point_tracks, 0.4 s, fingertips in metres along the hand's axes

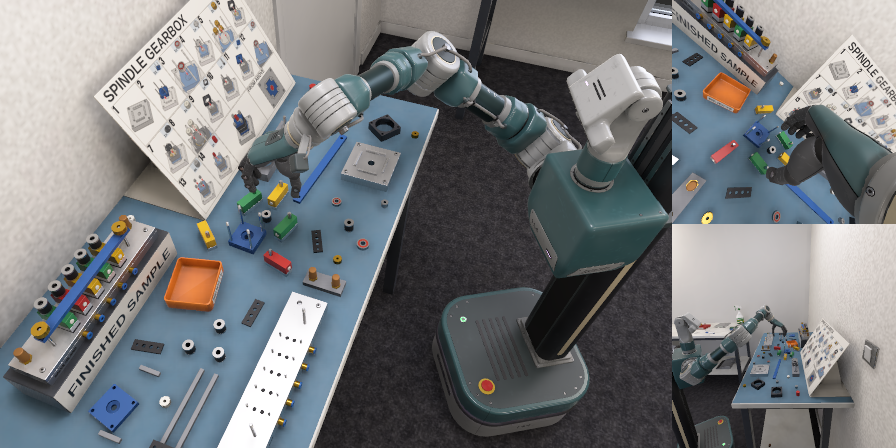R -116 -67 998, 1 62 79, -97 -18 16, 65, tips 15 7 125, 21 87 126, 4 88 125, -12 87 122, -27 90 109. Base. Camera 915, 0 -61 -79
0: (265.3, 139.3, 0.904)
1: (294.8, 191.0, 0.992)
2: (250.9, 183.2, 1.005)
3 thumb: (0.015, 0.007, 0.125)
4 index: (0.021, 0.087, 0.126)
5 middle: (0.004, 0.088, 0.125)
6 ring: (-0.012, 0.087, 0.122)
7 little: (-0.027, 0.090, 0.109)
base: (0.000, 0.000, 0.000)

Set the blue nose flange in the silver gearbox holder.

0: (230.9, 158.5, 0.939)
1: (260.6, 209.1, 1.023)
2: (221.2, 196.5, 1.043)
3 thumb: (0.015, 0.006, 0.124)
5 middle: (0.004, 0.087, 0.125)
